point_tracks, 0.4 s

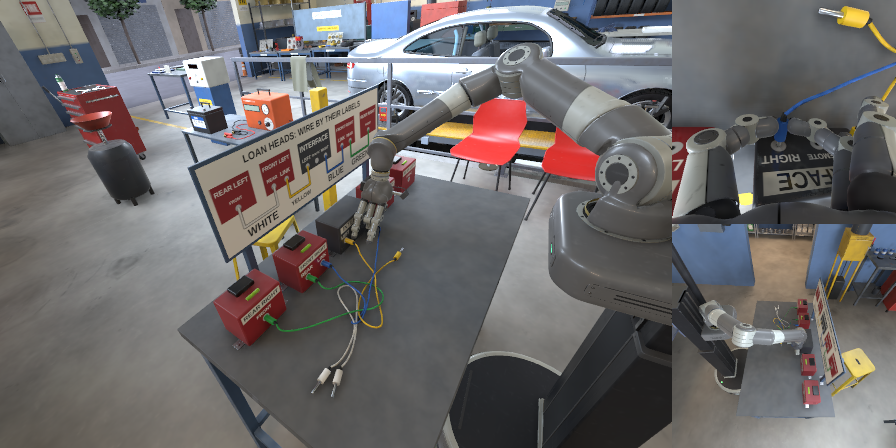R 135 5 1074, -5 89 45, -50 37 -78, 9, tips 0 -19 157, 30 107 171, 0 14 161, -30 94 176. Base. Camera 679, -8 -81 -58
0: (376.8, 193.0, 1.019)
1: (374.5, 222.9, 1.085)
2: (371.2, 226.0, 1.062)
3: (0.000, -0.019, 0.157)
4: (0.030, 0.107, 0.171)
5: (0.000, 0.014, 0.161)
6: (-0.030, 0.094, 0.176)
base: (0.000, 0.000, 0.000)

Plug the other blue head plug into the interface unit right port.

0: (380.5, 194.3, 1.014)
1: (375.6, 222.7, 1.089)
2: (371.3, 226.9, 1.058)
3: (0.000, -0.025, 0.157)
4: (0.030, 0.112, 0.168)
5: (0.000, 0.020, 0.160)
6: (-0.030, 0.101, 0.173)
